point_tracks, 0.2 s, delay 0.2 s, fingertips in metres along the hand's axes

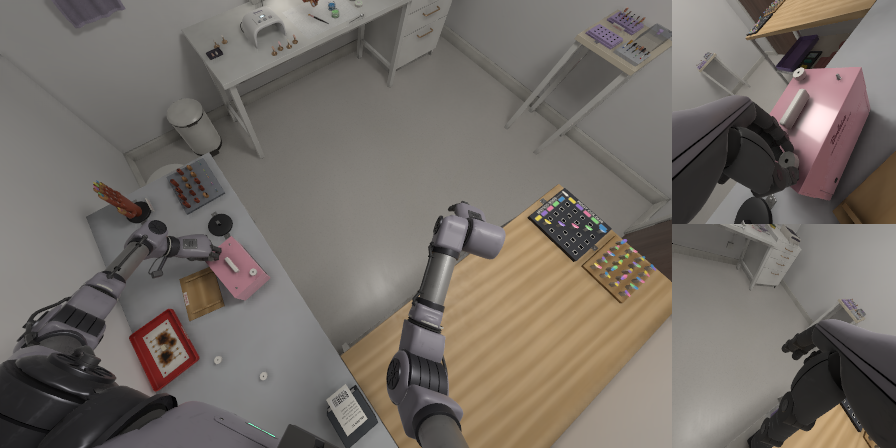R 337 7 788, 0 36 93, 38 -86 33, 96, tips 15 -12 123, 26 105 124, 5 106 125, -16 106 122, -40 102 103. L -443 119 941, -1 35 94, -98 20 -9, 16, tips 15 -31 124, 22 -63 125, 5 -61 125, -12 -43 55, -28 -40 51. Base. Camera 1052, 0 -36 -93
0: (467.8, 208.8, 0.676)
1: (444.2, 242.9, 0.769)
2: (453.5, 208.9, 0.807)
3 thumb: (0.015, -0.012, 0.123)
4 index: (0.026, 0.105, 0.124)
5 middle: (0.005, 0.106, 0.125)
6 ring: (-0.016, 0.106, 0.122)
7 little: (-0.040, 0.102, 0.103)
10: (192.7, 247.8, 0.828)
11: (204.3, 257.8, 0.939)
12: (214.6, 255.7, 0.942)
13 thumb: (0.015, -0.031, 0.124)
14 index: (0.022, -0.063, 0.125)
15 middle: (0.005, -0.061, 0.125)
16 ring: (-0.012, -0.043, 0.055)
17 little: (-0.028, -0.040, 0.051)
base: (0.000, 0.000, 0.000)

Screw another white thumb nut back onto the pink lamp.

0: (468.0, 208.6, 0.676)
1: (444.3, 242.8, 0.768)
2: (453.6, 208.8, 0.807)
10: (192.5, 247.3, 0.828)
11: (207.3, 255.0, 0.942)
12: (211.6, 258.5, 0.938)
13 thumb: (0.015, -0.044, 0.120)
14 index: (0.021, -0.055, 0.123)
15 middle: (0.005, -0.056, 0.123)
16 ring: (-0.012, -0.044, 0.055)
17 little: (-0.027, -0.040, 0.051)
